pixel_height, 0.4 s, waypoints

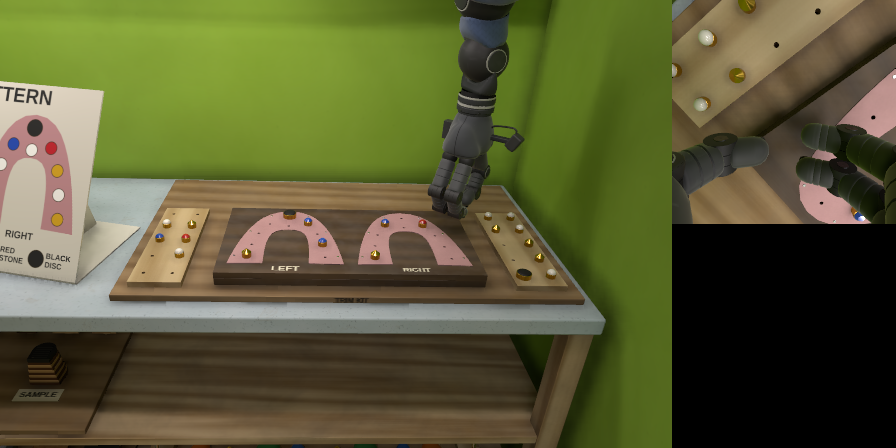R 235 415 856, 0 100 0, -62 0 -79, 24, tips 0 -24 159, 15 23 161, -15 21 160. Base. Camera 484, 2 47 88, 100 -4 0

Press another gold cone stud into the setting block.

R490212058500500500501t500500500i500500500m500501500 B500500500
